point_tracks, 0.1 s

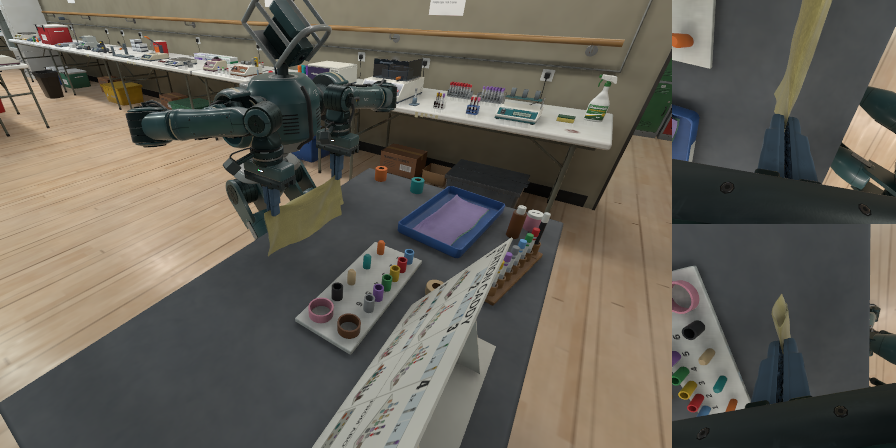R -146 -34 783, -1 84 55, -83 -31 47, 2. L 2 -141 955, -2 84 54, -82 -33 47, 3. Base. Camera 1333, 1 -84 -55
0: (267.2, 160.1, 0.718)
1: (275.9, 209.8, 0.778)
2: (268.9, 207.0, 0.788)
10: (336.6, 131.9, 0.890)
11: (332.3, 172.4, 0.960)
12: (338.9, 174.5, 0.950)
base: (0.000, 0.000, 0.000)

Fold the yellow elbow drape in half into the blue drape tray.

0: (268.2, 159.9, 0.719)
1: (276.9, 209.6, 0.779)
2: (269.8, 206.8, 0.789)
10: (337.4, 131.9, 0.890)
11: (332.7, 172.3, 0.961)
12: (339.9, 174.6, 0.949)
